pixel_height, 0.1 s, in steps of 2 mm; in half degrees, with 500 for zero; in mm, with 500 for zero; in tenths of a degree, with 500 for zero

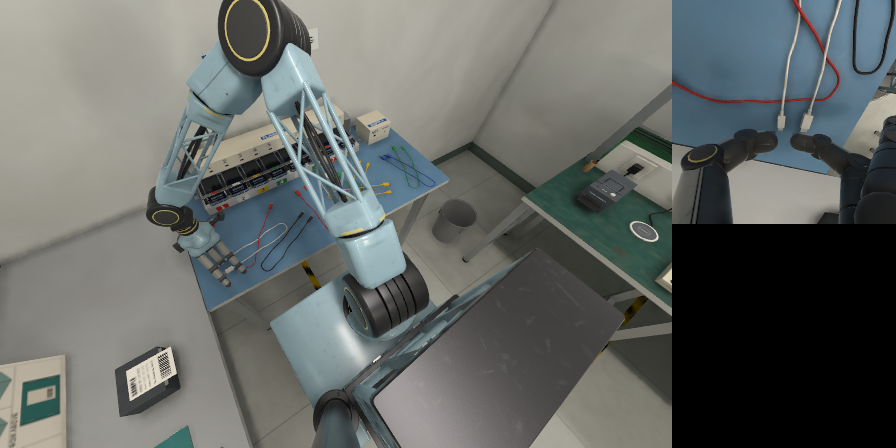R -417 772 354, 6 100 -5, 73 -8 -67, 14, tips 0 -20 158, 30 125 157, 0 18 160, -30 125 157. Base. Camera 1631, 0 85 53, 100 0 0

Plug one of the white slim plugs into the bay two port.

R222255419500504500501t500500500i500500500m500500500r500500500 B500500500
